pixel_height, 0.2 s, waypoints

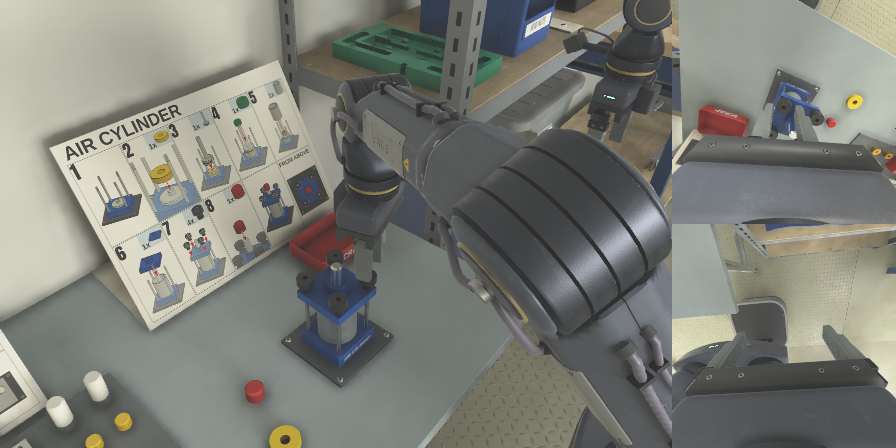R 410 443 738, 0 100 0, 67 0 74, 110. L 39 492 535, 0 100 0, -41 0 -91, 30. Base. Camera 650, -1 62 78, 100 1 0

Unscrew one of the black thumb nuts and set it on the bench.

R602148206 L367270141500500500500 B500500500
